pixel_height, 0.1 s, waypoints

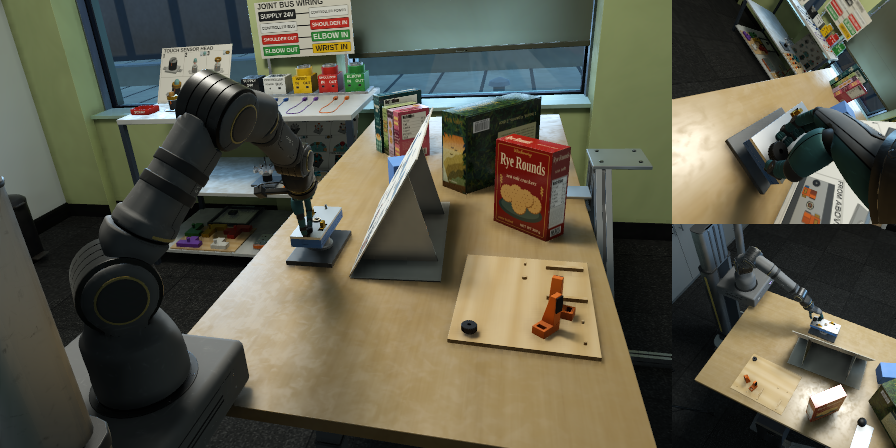R -114 493 1080, 1 100 -3, 5 3 100, 30, tips 13 18 104, 20 61 105, 5 61 105. Base. Camera 586, -4 41 91, 100 9 0

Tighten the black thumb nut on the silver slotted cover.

R306226093503416503499t499499500i500500500m500499500 B500500500
